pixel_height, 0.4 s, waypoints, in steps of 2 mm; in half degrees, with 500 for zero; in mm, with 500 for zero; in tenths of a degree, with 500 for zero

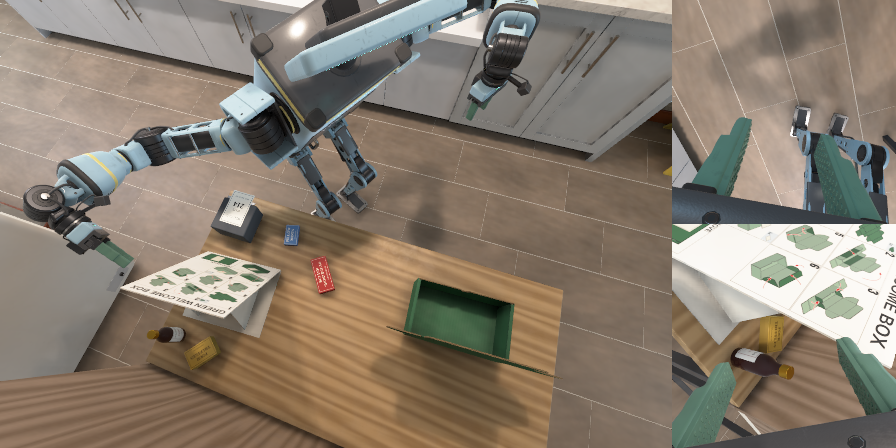R -587 724 185, 62 60 -50, 53 -79 -29, 80. L 378 797 658, -1 100 -1, -76 -1 -65, 50. Base. Camera 1771, -7 94 35, 100 7 0

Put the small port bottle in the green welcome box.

R120283500548550470500 L476110487500500500500 B500500500
